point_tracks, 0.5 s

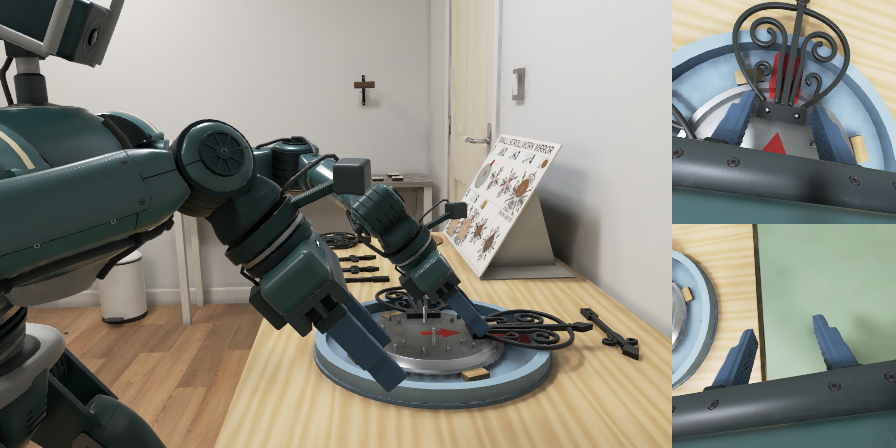R 37 109 473, 66 72 21, 8 21 -98, 59. L 198 134 807, 67 73 14, -2 20 -98, 59. Base. Camera 1148, -3 -98 -20
0: (282.7, 250.7, 0.448)
1: (372.8, 333.8, 0.511)
2: (387.5, 374.5, 0.434)
10: (418.6, 256.0, 0.791)
11: (479.5, 326.7, 0.768)
12: (467.2, 306.8, 0.846)
base: (0.000, 0.000, 0.000)

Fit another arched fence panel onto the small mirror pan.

0: (282.3, 250.4, 0.448)
1: (372.5, 333.6, 0.511)
2: (387.2, 374.1, 0.434)
10: (389.4, 217.0, 0.854)
11: (445.6, 281.5, 0.830)
12: (436.1, 265.9, 0.912)
